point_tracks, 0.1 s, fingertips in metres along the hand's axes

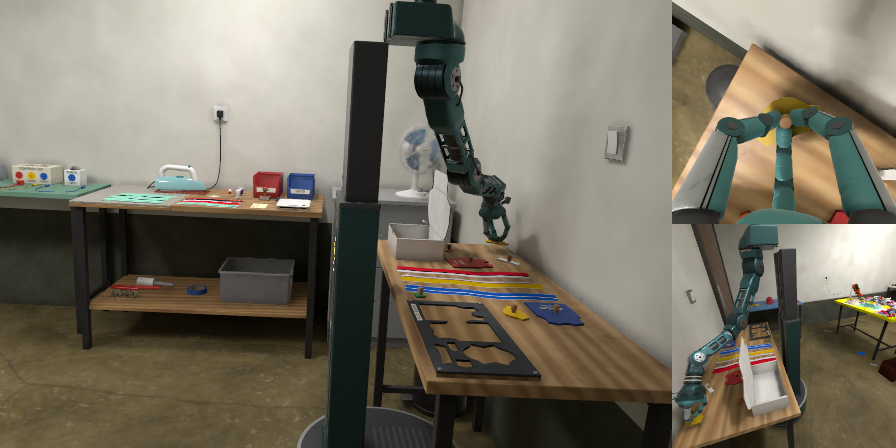R 613 52 2004, 25 90 35, 7 34 -94, 7, tips 0 -12 152, 13 8 152, -7 4 150. Base. Camera 475, 5 -98 -20
0: (490.8, 208.0, 1.962)
1: (494.2, 235.4, 2.016)
2: (496.7, 238.0, 1.991)
3 thumb: (0.000, -0.012, 0.152)
4 index: (0.013, 0.008, 0.152)
5 middle: (-0.007, 0.004, 0.150)
base: (0.000, 0.000, 0.000)

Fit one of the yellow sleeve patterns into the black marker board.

0: (491.2, 203.3, 1.933)
1: (494.2, 231.3, 1.988)
2: (497.6, 234.1, 1.959)
3 thumb: (0.000, 0.011, 0.138)
4 index: (-0.016, -0.010, 0.130)
5 middle: (0.013, -0.008, 0.134)
